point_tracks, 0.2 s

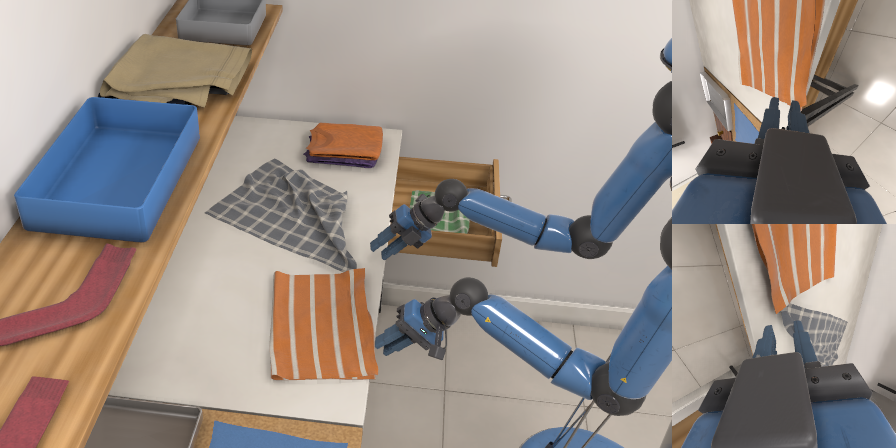R 107 60 1954, -70 57 44, -72 -54 -44, 28. L 103 254 1710, -71 50 50, 69 62 38, 16. Base. Camera 2083, 2 -79 -62
0: (416.8, 219.8, 1.902)
1: (386.5, 253.4, 1.965)
2: (372.8, 242.8, 1.944)
10: (427.7, 318.6, 1.650)
11: (389.6, 348.4, 1.716)
12: (378.1, 338.8, 1.703)
base: (0.000, 0.000, 0.000)

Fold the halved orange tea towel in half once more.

0: (417.4, 210.7, 1.909)
1: (388.0, 244.8, 1.973)
2: (374.1, 234.4, 1.952)
10: (428.8, 310.2, 1.653)
11: (390.8, 339.3, 1.721)
12: (379.4, 329.3, 1.709)
